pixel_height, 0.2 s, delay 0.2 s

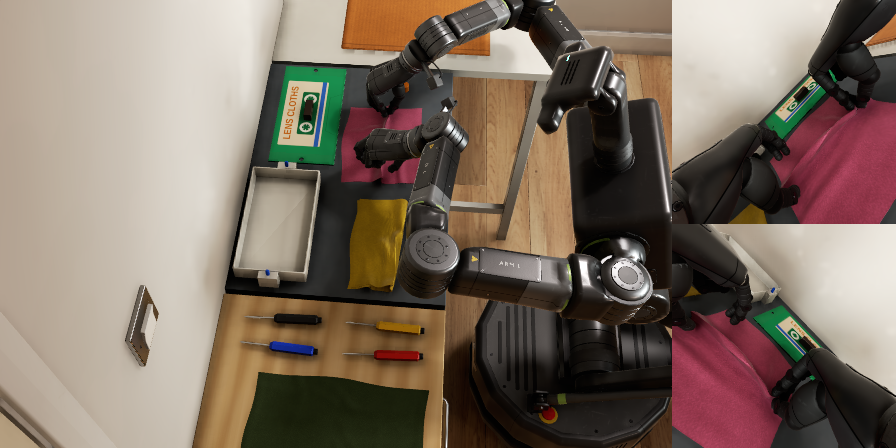R 60 1370 1208, -3 100 -1, -99 -3 -12, 0, tips 16 32 123, 23 45 124, 7 44 124, -10 43 56, -22 42 51. L 46 1364 1054, -19 98 8, 90 20 -38, 44, tips 15 -17 124, 23 -76 126, 6 -76 125, -10 -40 66, -22 -39 60. Base. Camera 1399, -3 84 55, 100 4 0

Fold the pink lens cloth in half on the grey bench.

Rt500515495i497494497m499495497r499500500l500500500 L372165019500500500499t500500500i500500500m500500500r500500500l500500499 B500500500
